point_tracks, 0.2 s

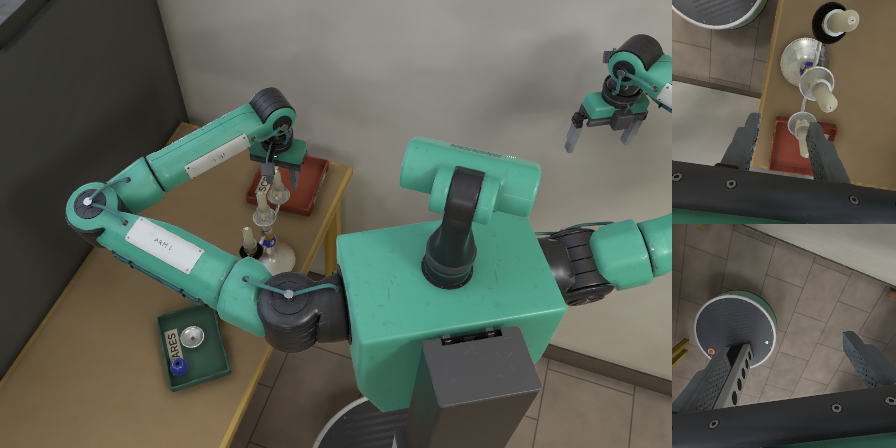R 531 -166 1326, 1 59 81, 98 -15 10, 110. L -117 -95 1422, 2 58 81, -95 -23 19, 45. Base. Camera 2207, -1 -59 -81
0: (617.3, 96.5, 1.230)
1: (566.7, 145.1, 1.320)
2: (627.4, 136.6, 1.333)
10: (276.1, 141.9, 1.324)
11: (267.1, 176.2, 1.428)
12: (295.3, 182.8, 1.416)
base: (0.000, 0.000, 0.000)

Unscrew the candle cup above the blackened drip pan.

0: (617.3, 96.3, 1.229)
1: (566.8, 145.0, 1.320)
2: (627.6, 136.4, 1.332)
10: (255.2, 161.1, 1.311)
11: (247.9, 193.7, 1.415)
12: (275.0, 202.8, 1.400)
